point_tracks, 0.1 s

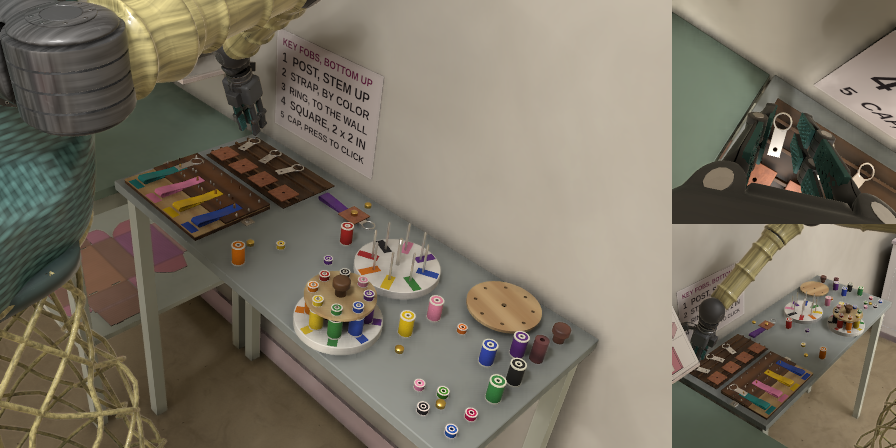R -217 -264 1811, 10 62 78, 86 34 -39, 30. Base. Camera 905, 7 -82 -57
0: (241.4, 85.3, 1.718)
1: (243.2, 118.4, 1.821)
2: (259.0, 123.9, 1.801)
base: (0.000, 0.000, 0.000)

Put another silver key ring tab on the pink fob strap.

0: (241.3, 86.5, 1.719)
1: (243.1, 119.3, 1.822)
2: (259.1, 124.9, 1.803)
